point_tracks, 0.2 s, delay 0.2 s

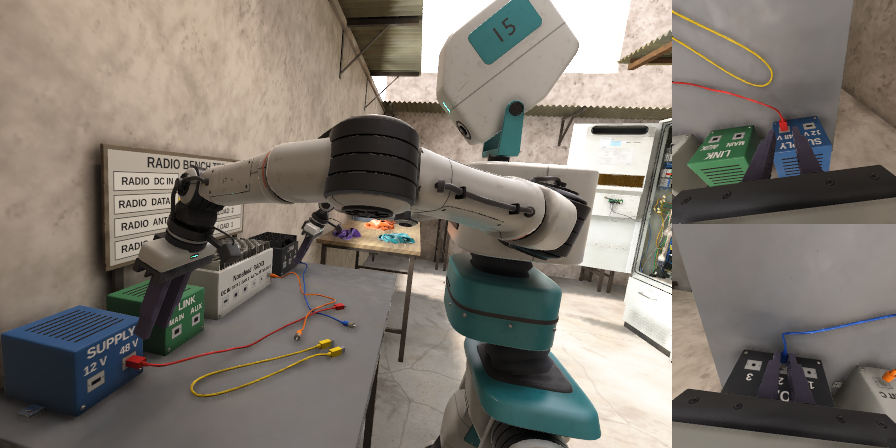R -152 143 1331, -46 86 22, -24 12 -96, 13. L -312 172 569, -44 87 23, -25 13 -96, 31. Base. Camera 397, 8 -99 -14
0: (310.4, 233.2, 1.304)
1: (298.4, 257.9, 1.347)
2: (295.6, 259.8, 1.315)
10: (175.1, 264.3, 0.542)
11: (140.4, 329.9, 0.545)
12: (163.4, 317.4, 0.594)
base: (0.000, 0.000, 0.000)

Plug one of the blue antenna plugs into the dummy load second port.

0: (307.8, 233.0, 1.306)
1: (295.3, 258.0, 1.343)
2: (293.6, 259.1, 1.323)
